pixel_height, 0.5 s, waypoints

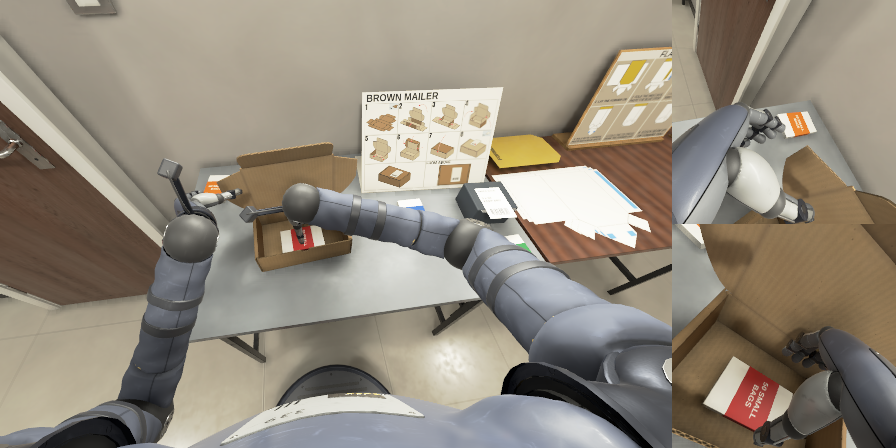R -99 539 395, 0 100 0, -22 0 97, 88, tips 16 -5 125, 21 98 125, 4 98 125, -13 99 122, -28 99 105. L -271 424 393, 25 47 85, 96 -25 -14, 88, tips 15 5 124, 21 -99 126, 4 -98 125, -12 -99 122, -28 -97 106. Base. Head -6 54. Camera 628, 0 81 59, 100 0 0

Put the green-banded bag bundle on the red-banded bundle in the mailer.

R336221105499543500501t500499500i500500500m500500500r500500500l500500500 L216193204500500500501t500499501i500501500l499498499 B500500500 E501500
